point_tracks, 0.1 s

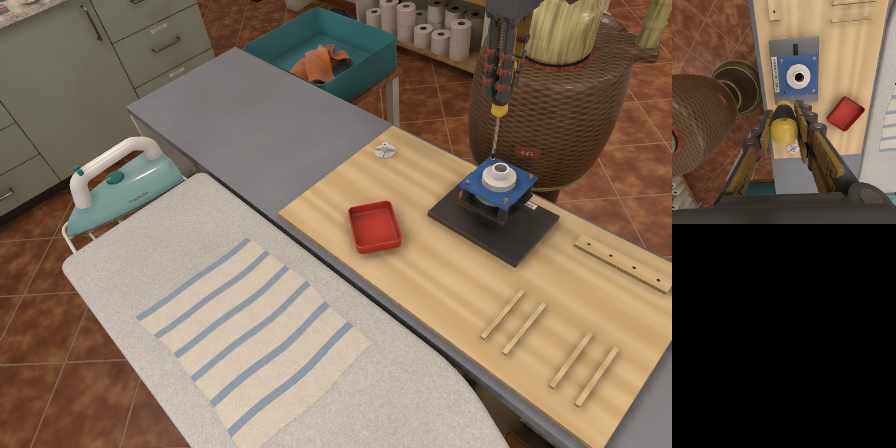R 274 -233 775, 12 65 75, -73 57 -38, 31. Camera 747, -12 -65 -75
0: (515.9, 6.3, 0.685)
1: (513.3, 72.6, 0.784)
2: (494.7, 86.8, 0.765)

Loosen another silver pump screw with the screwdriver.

0: (516.2, 7.8, 0.687)
1: (505.0, 73.5, 0.790)
2: (503.5, 88.1, 0.764)
